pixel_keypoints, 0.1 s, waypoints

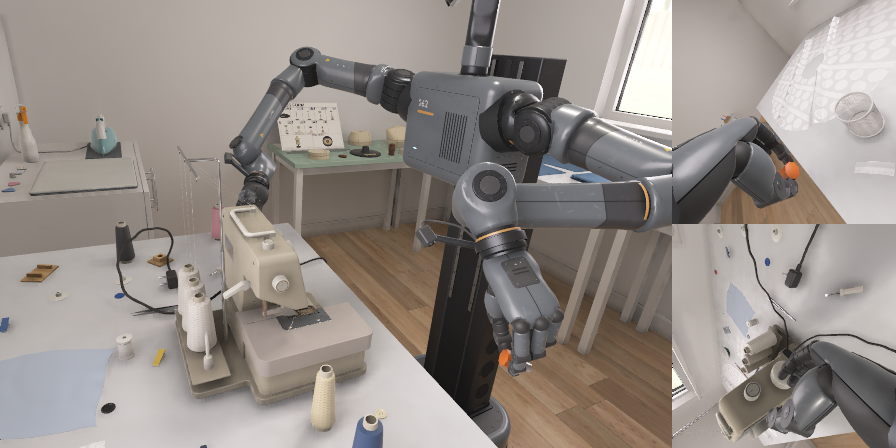R -205 -21 991, 27 22 -94, -34 93 12, 42, tips 17 17 123, 26 76 125, 6 76 124, -13 40 67. L 232 175 561, 14 92 38, -21 -34 92, 9, tips 16 -25 124, 24 -57 124, 6 -46 63, -14 -43 56. Base. Camera 1312, 6 -92 -38

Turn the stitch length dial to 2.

R387463469404465475389505475t500500500i500501500m500501500r500500500 L680581499673692493682707508t503487498i499511496m500500500r500500500 B500500501
